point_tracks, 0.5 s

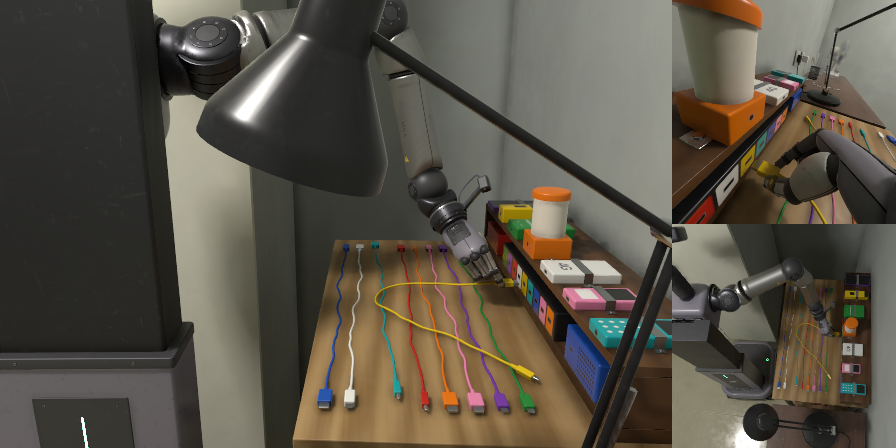R 269 91 920, 59 79 18, -8 28 -96, 5, tips 14 27 105, 13 52 105, 6 38 53, -8 37 47. Base. Camera 392, -1 -96 -28
0: (457.2, 220.8, 0.899)
1: (495.8, 274.9, 0.932)
2: (498.8, 280.6, 0.908)
3: (0.014, 0.027, 0.105)
4: (0.013, 0.052, 0.105)
5: (0.006, 0.038, 0.053)
6: (-0.008, 0.037, 0.047)
base: (0.000, 0.000, 0.000)

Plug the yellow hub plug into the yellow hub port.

0: (458.1, 221.2, 0.900)
1: (497.2, 276.1, 0.930)
2: (499.4, 280.6, 0.911)
3: (0.014, 0.035, 0.102)
4: (0.014, 0.044, 0.103)
6: (-0.008, 0.036, 0.047)
